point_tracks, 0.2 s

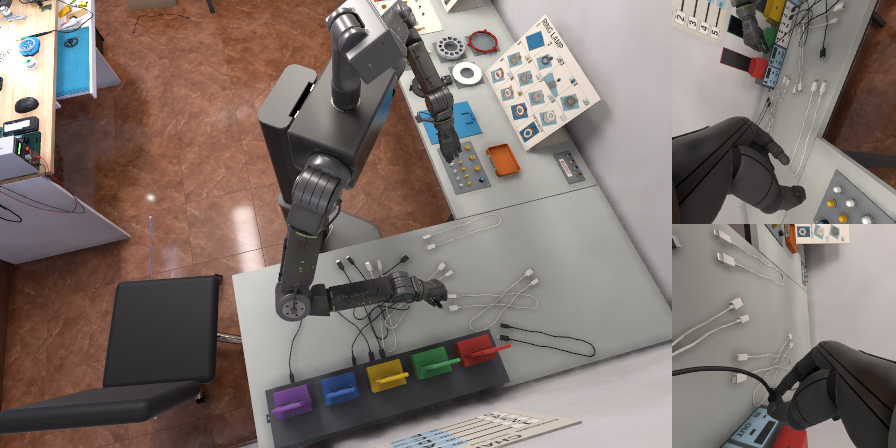R 311 239 1185, 38 72 58, 78 -58 22, 2, tips 12 29 104, 13 49 106, 6 38 53, -9 36 47, -18 35 43. L 390 -235 1319, 44 33 84, -2 -93 38, 16, tips 13 -19 105, 13 -59 105, 5 -36 62, -8 -34 55, -18 -33 50. Base. Camera 2103, -1 -38 -93
0: (426.3, 275.1, 1.116)
1: (433.0, 302.4, 1.183)
2: (438.2, 297.9, 1.188)
3: (0.012, 0.029, 0.104)
4: (0.013, 0.049, 0.106)
5: (0.006, 0.038, 0.053)
6: (-0.009, 0.036, 0.047)
7: (-0.018, 0.035, 0.043)
10: (441.2, 136.5, 1.218)
11: (447.6, 150.2, 1.326)
12: (449.0, 159.1, 1.312)
13: (0.013, -0.019, 0.105)
14: (0.013, -0.059, 0.105)
15: (0.005, -0.036, 0.062)
16: (-0.008, -0.034, 0.055)
17: (-0.018, -0.033, 0.050)
base: (0.000, 0.000, 0.000)

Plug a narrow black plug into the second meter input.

0: (431.5, 286.4, 1.156)
1: (433.4, 314.4, 1.220)
2: (438.8, 311.7, 1.223)
3: (0.014, 0.041, 0.100)
4: (0.015, 0.037, 0.101)
6: (-0.009, 0.036, 0.048)
10: (441.3, 136.6, 1.219)
11: (447.7, 150.2, 1.326)
12: (449.1, 159.2, 1.312)
14: (0.012, -0.059, 0.105)
15: (0.005, -0.037, 0.062)
